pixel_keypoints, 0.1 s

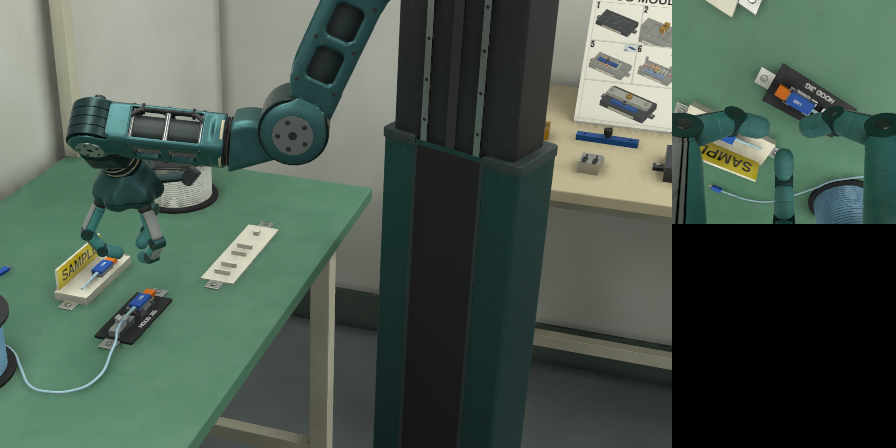R -296 47 1540, 0 89 46, -29 44 -85, 31, tips 0 -23 136, 21 12 137, -21 12 137. Base. Camera 1618, 2 -89 -45

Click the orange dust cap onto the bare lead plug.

done
